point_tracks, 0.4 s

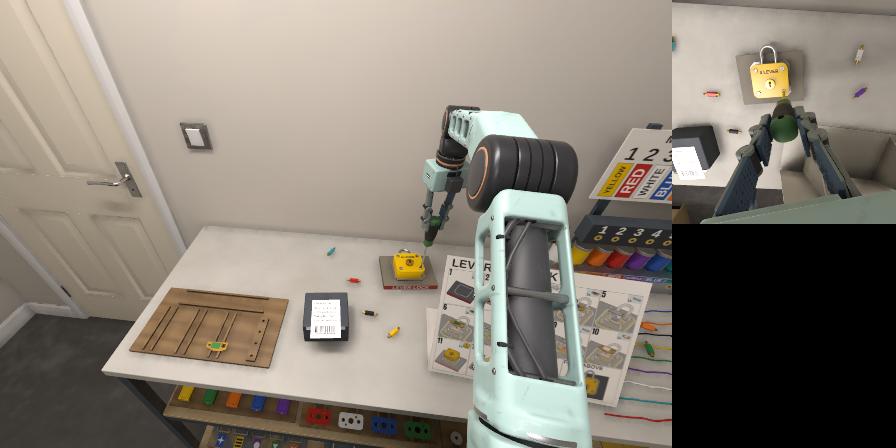R 268 -4 837, -1 77 63, 98 -12 16, 31. Base. Camera 773, 0 -77 -63
0: (442.4, 184.2, 0.761)
1: (423.8, 222.6, 0.833)
2: (441.0, 220.4, 0.841)
base: (0.000, 0.000, 0.000)

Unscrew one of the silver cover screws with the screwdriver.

0: (442.2, 184.4, 0.762)
1: (429.3, 222.6, 0.834)
2: (435.2, 220.7, 0.841)
